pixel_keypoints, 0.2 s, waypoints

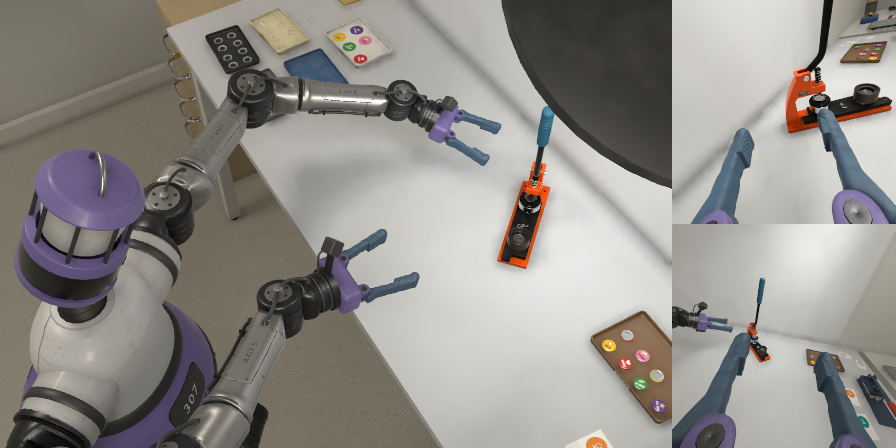R 94 57 1348, 85 -35 38, 51 71 -48, 80. L 324 -174 1777, 90 43 -1, -36 75 -55, 80. Camera 1430, -5 -61 -79

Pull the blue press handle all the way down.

R494593500 L594332495638392494651344495
